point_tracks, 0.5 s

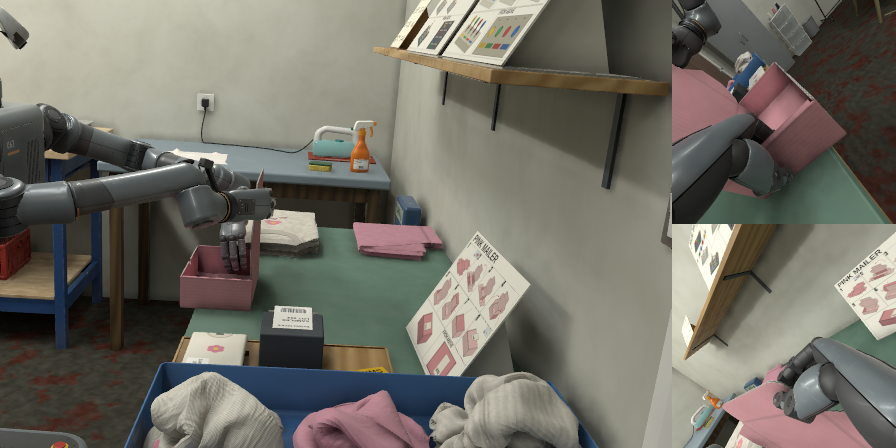R -178 -67 1589, -6 -15 99, 99 9 7, 0, tips 17 40 122, 24 53 124, 6 54 124, -13 54 121. L -272 107 1855, 8 98 19, -6 -19 98, 4, tips 16 -41 123, 25 -60 124, 6 -62 123, -14 -63 121. Base. Camera 626, 8 -96 -26
0: (252.9, 199.7, 1.471)
1: (251.5, 192.9, 1.588)
2: (260.4, 193.7, 1.590)
3: (0.017, 0.040, 0.122)
4: (0.024, 0.053, 0.124)
5: (0.006, 0.054, 0.124)
6: (-0.013, 0.054, 0.121)
10: (226.2, 218.9, 1.832)
11: (231.6, 262.6, 1.866)
12: (230.9, 264.9, 1.843)
13: (0.016, -0.041, 0.123)
14: (0.025, -0.060, 0.124)
15: (0.006, -0.062, 0.123)
16: (-0.014, -0.063, 0.121)
base: (0.000, 0.000, 0.000)

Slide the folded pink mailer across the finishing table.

0: (245.7, 200.6, 1.472)
1: (245.8, 194.9, 1.590)
2: (254.8, 193.6, 1.590)
3: (0.020, 0.064, 0.111)
4: (0.023, 0.040, 0.117)
5: (0.006, 0.046, 0.120)
6: (-0.013, 0.051, 0.120)
10: (225.9, 222.4, 1.832)
11: (231.0, 266.2, 1.865)
12: (230.3, 268.1, 1.846)
13: (0.021, -0.068, 0.110)
14: (0.023, -0.045, 0.118)
15: (0.006, -0.060, 0.122)
16: (-0.014, -0.062, 0.120)
base: (0.000, 0.000, -0.001)
